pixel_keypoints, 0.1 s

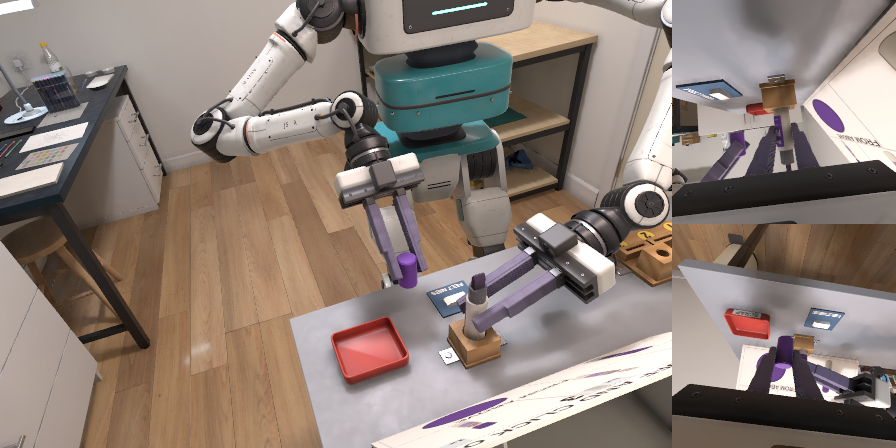R 109 66 630, 30 94 -15, 95 -28 15, 29. L 190 121 571, -83 55 1, 33 52 -79, 27. Base. Camera 540, -14 -80 -59

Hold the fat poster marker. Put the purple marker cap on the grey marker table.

R543486547561595552573589545 L710558500641638518632623482
